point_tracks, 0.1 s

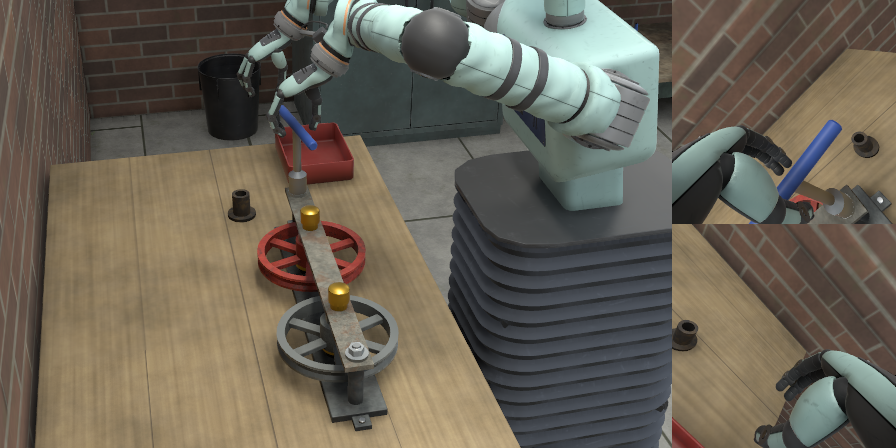R -135 -258 1901, 0 85 53, -98 11 -18, 39, tips 13 13 104, 18 65 105, 3 65 105. L -65 -163 1656, 0 84 54, 96 -14 22, 40, tips 13 -13 104, 18 -65 105, 4 -66 105. Base. Camera 970, 0 -85 -53
0: (261.9, 27.9, 1.837)
1: (279.4, 86.4, 1.906)
2: (248.7, 89.0, 1.895)
3: (0.013, 0.013, 0.104)
4: (0.018, 0.065, 0.105)
5: (0.003, 0.065, 0.105)
10: (294.4, 57.9, 1.591)
11: (313.5, 122.9, 1.663)
12: (278.4, 127.3, 1.650)
13: (0.013, -0.013, 0.104)
14: (0.018, -0.065, 0.105)
15: (0.004, -0.066, 0.105)
base: (0.000, 0.000, 0.000)

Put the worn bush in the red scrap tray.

0: (261.8, 27.9, 1.837)
1: (279.3, 86.4, 1.906)
2: (248.7, 89.1, 1.895)
3: (0.013, 0.014, 0.104)
4: (0.019, 0.065, 0.105)
10: (294.7, 56.9, 1.591)
11: (310.5, 121.1, 1.666)
12: (280.7, 127.3, 1.646)
13: (0.014, -0.021, 0.103)
14: (0.018, -0.060, 0.104)
15: (0.004, -0.063, 0.104)
